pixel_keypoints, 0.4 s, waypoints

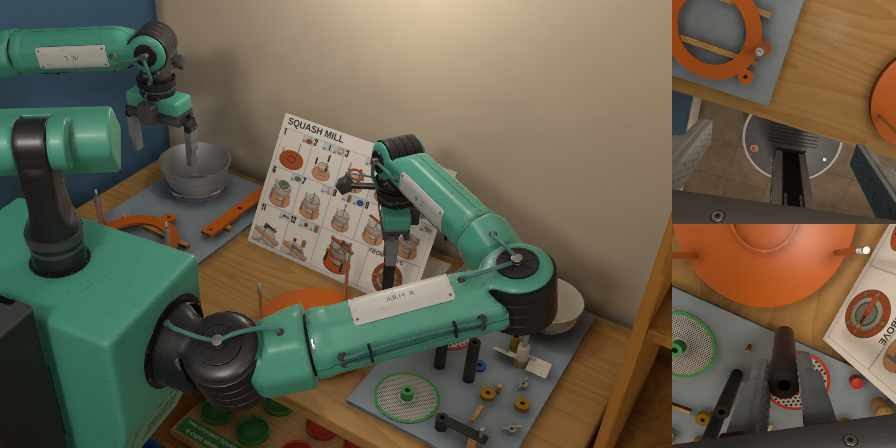R 100 56 1486, -3 81 58, -4 -58 81, 21. L -322 -137 1509, -3 81 58, 91 27 -32, 110. Base. Camera 1108, 3 -81 -58

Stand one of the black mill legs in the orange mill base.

R523385521520471526520462514 L322303500358402500300378500
